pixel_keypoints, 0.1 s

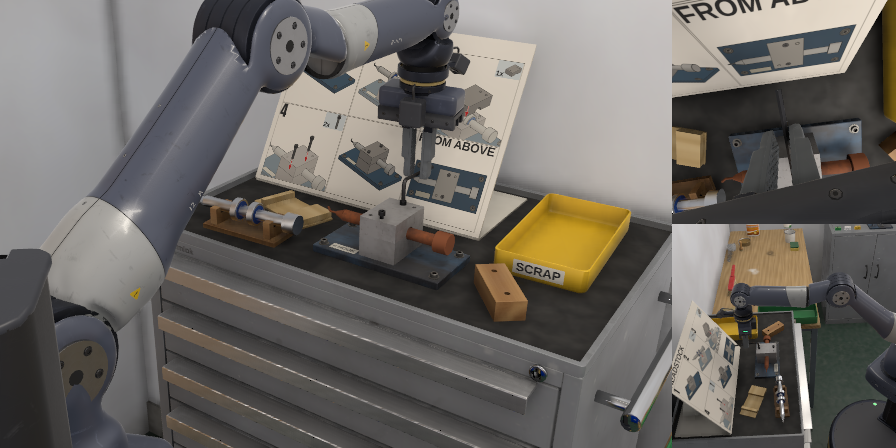R 117 -81 1183, -1 89 46, 90 20 -37, 14. Base. Camera 526, 2 -91 -42

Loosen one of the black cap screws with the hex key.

R588279489572398490594404489 B500500500
